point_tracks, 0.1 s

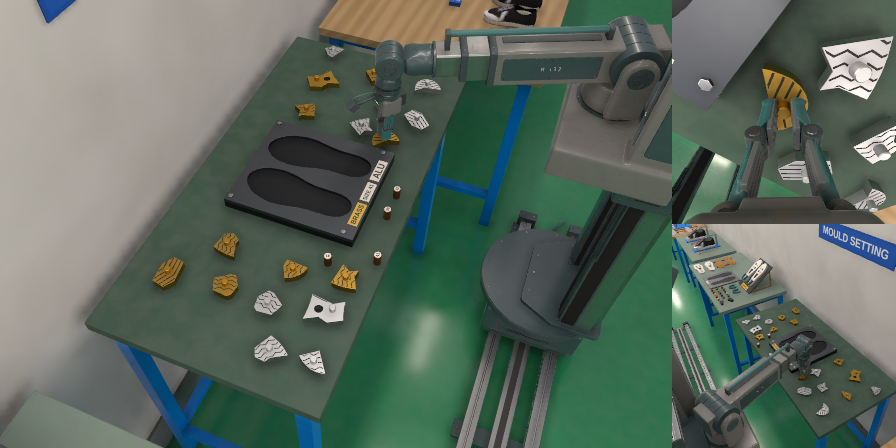R 127 -242 1607, 1 62 79, -39 -73 57, 13. Base. Camera 2009, -1 -61 -79
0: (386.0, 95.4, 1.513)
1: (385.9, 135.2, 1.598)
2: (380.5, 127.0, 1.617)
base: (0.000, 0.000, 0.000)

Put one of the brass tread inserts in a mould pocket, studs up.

0: (386.1, 93.2, 1.507)
1: (385.0, 131.6, 1.596)
2: (381.7, 126.7, 1.607)
